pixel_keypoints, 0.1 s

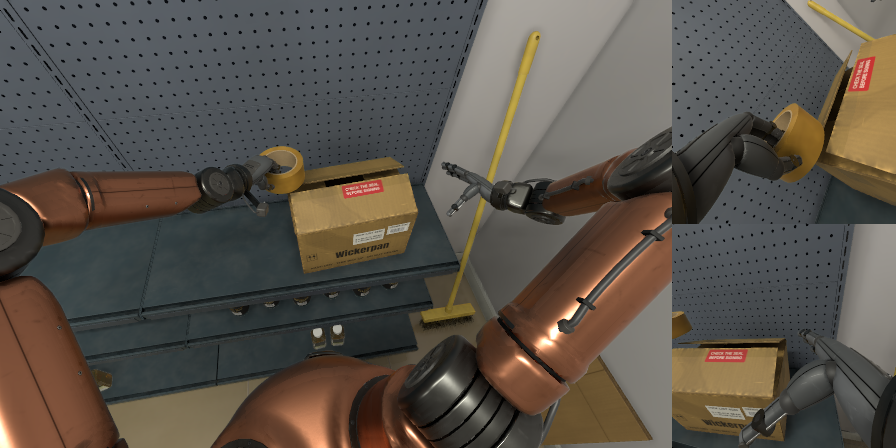R 262 -75 737, -81 31 49, 3 -82 57, 81, tips 15 -25 97, 22 121 81, 3 128 86, -15 122 82. L -153 -103 735, 15 26 95, -36 91 -19, 14, tips 14 -27 104, 17 -55 105, 3 -52 105, -10 -57 101. Camera 875, 0 -59 -81

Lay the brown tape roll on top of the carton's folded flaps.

R658424500t500498499i500500500m500500500r500500500 L441394501457435502461424498t502469485i500517494m501511495r500502499
